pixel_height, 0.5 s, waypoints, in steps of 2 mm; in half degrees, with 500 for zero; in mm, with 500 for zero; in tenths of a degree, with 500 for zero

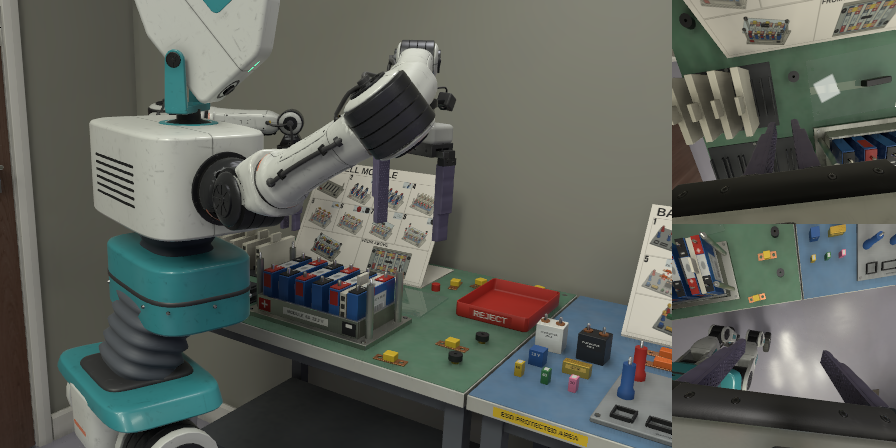R 125 270 1105, 0 100 0, 61 0 -79, 128. L -105 432 1727, 0 100 0, 82 0 -58, 25. Base. Camera 1399, 1 24 97, 100 -3 0

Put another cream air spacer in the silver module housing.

R408223564500500500500 L275221477501500500500 B500500500
